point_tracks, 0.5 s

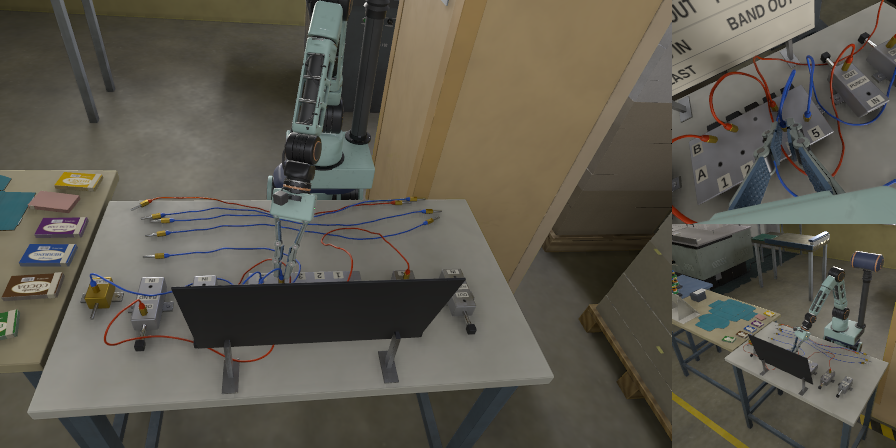R -123 104 1034, -18 98 10, -98 -18 2, 11. Base. Camera 1809, 9 -73 -68
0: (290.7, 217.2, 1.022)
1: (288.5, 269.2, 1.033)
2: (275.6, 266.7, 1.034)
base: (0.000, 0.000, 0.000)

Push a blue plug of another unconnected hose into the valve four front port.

0: (290.3, 226.2, 1.039)
1: (286.2, 276.6, 1.053)
2: (277.8, 275.1, 1.054)
